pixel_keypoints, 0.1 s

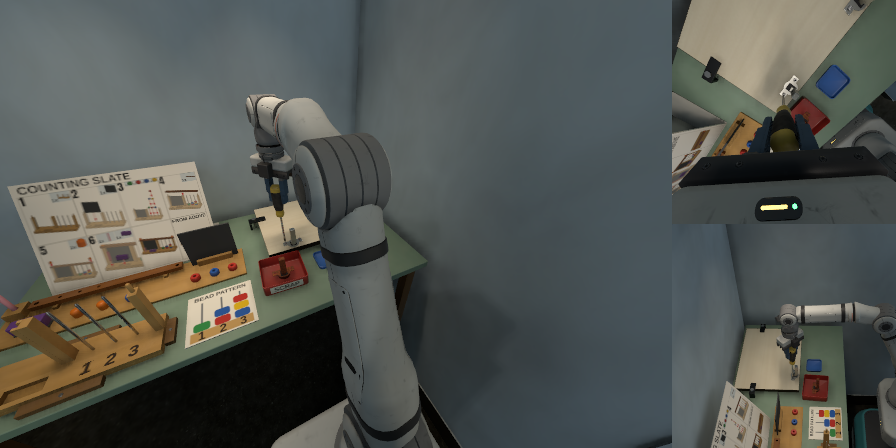R -166 -76 646, 0 82 57, 92 22 -31, 31. Base. Camera 515, 0 -82 -58

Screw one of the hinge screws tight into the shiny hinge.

R435398503439460488446459516 B500500500
